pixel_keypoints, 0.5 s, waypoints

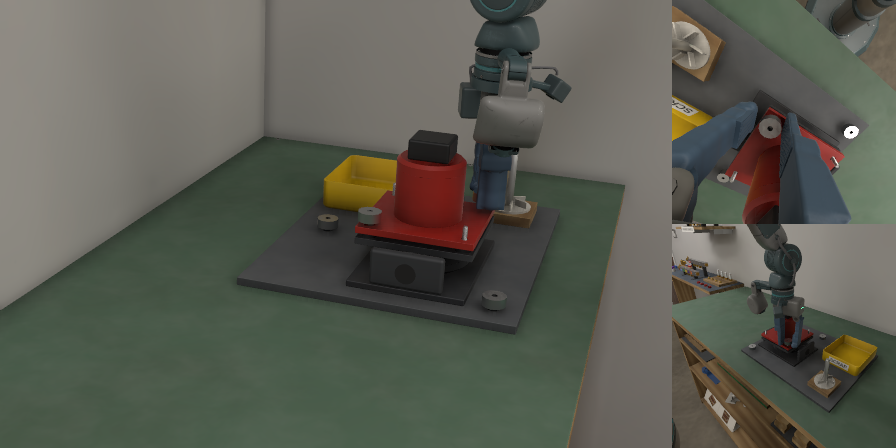R 182 -31 1204, -4 93 36, -1 36 -93, 34. Camera 488, 4 -93 -36

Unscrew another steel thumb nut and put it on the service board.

R663312504651455490658463517
